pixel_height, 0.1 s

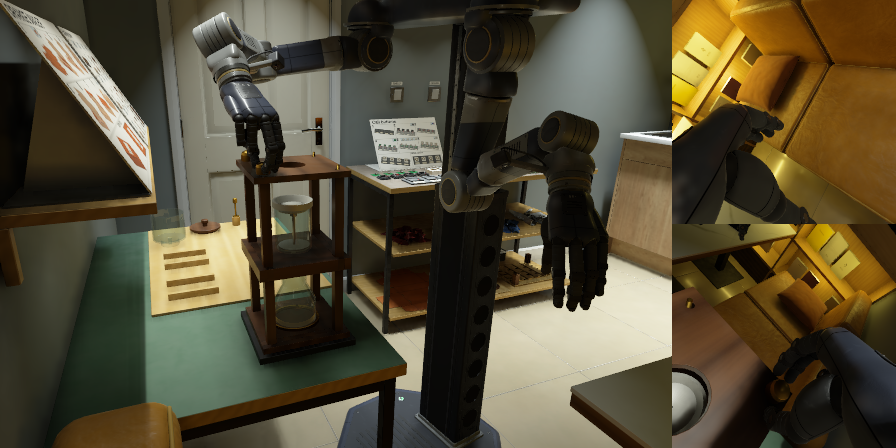R -127 160 817, 1 100 0, 60 0 -80, 33, tips 15 22 124, 24 71 125, 7 71 125, -10 40 66, -21 39 59. L 332 309 654, 0 100 0, 21 0 98, 96, tips 15 12 123, 21 -106 124, 4 -106 125, -13 -107 122, -28 -104 102. Base. Camera 547, 0 32 95, 100 0 0

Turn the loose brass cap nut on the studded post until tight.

R262163385500468500500t500500500m500500500r500500500l500500500 L553282237500500500500 B500500500
